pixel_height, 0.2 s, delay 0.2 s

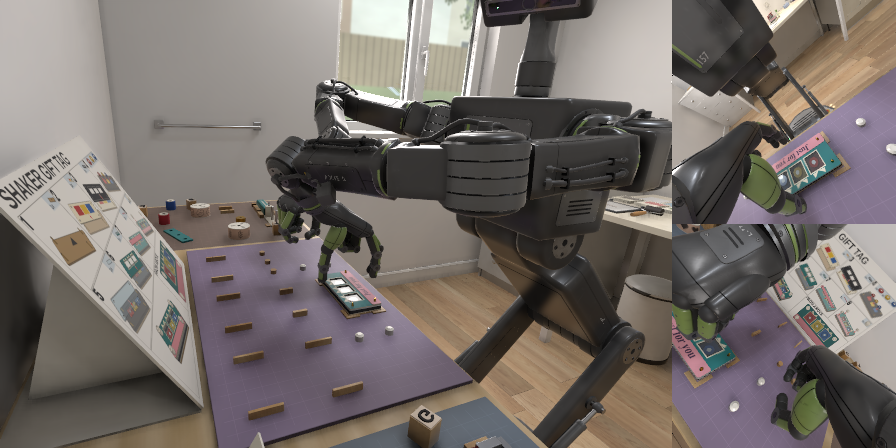R -60 290 764, -1 100 0, -73 -1 -69, 9, tips 17 30 106, 18 64 107, 6 44 74, -10 40 66, -22 39 59. L 37 294 637, -1 100 0, -92 -1 -39, 82, tips 15 2 124, 24 -92 125, 6 -96 125, -10 -40 66, -21 -39 59. Base. Camera 345, 1 31 95, 100 -5 0

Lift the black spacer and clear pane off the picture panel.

R300242055500500500501t500500500i500499500m500500500r500501499l500500500 L348280035500500500486t500492500i500504500m500506500r500500500l500500500 B500500500
